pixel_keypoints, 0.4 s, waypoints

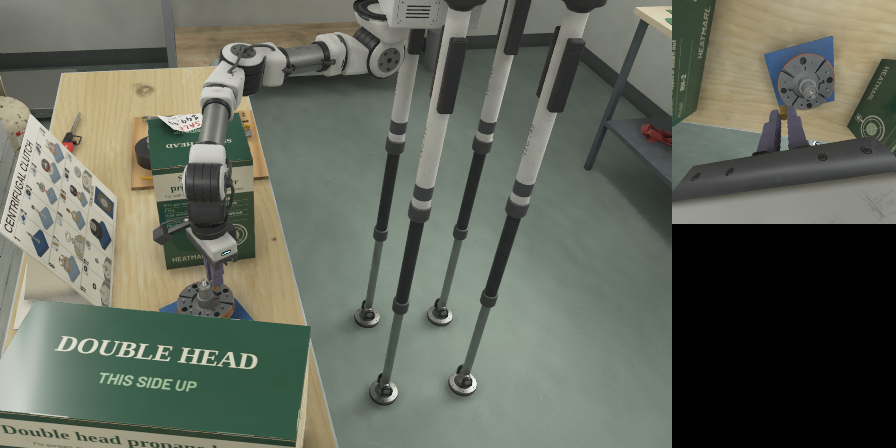R -231 100 1190, -5 76 65, -60 -54 59, 11. Base. Camera 1035, 6 -77 -64

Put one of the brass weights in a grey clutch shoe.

R377542534383613534378604529 B500500500
